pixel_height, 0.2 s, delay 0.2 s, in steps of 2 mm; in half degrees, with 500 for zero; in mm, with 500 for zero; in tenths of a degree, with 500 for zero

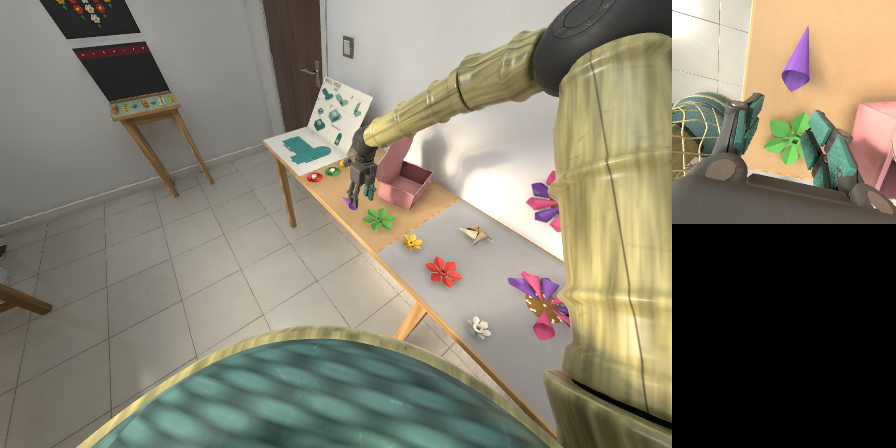R 96 578 652, 1 100 -1, 84 0 54, 61. Base. Camera 1449, 0 75 67, 100 0 0

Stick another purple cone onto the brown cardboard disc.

R357196426502491502500 B500500500
